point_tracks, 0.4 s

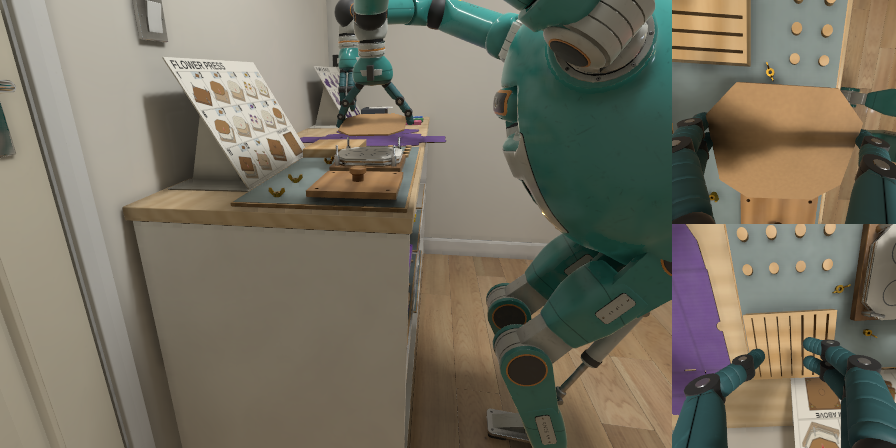R 41 -339 1152, 4 94 34, -23 34 -91, 42, tips 0 -30 146, 12 29 147, -12 29 147. L 92 -244 971, 8 87 48, 97 3 -23, 126, tips 0 84 140, 12 -83 141, -12 -83 141. Base. Camera 1016, -4 -94 -34
0: (348.4, 57.9, 1.111)
1: (351.7, 102.7, 1.180)
2: (347.3, 104.3, 1.124)
3: (0.000, -0.030, 0.146)
4: (0.012, 0.029, 0.147)
5: (-0.012, 0.029, 0.147)
10: (371.4, 67.9, 0.913)
11: (404.5, 120.1, 0.954)
12: (343.6, 121.7, 0.988)
13: (0.000, 0.084, 0.140)
14: (0.012, -0.083, 0.141)
15: (-0.012, -0.083, 0.141)
base: (0.000, 0.000, 0.000)

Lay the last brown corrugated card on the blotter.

0: (348.2, 58.1, 1.111)
1: (351.5, 102.8, 1.181)
2: (347.1, 104.5, 1.125)
3: (0.000, -0.030, 0.145)
10: (368.7, 78.6, 0.932)
11: (400.4, 131.2, 0.956)
12: (339.8, 132.2, 0.989)
13: (0.000, 0.081, 0.142)
14: (0.012, -0.080, 0.143)
15: (-0.012, -0.080, 0.143)
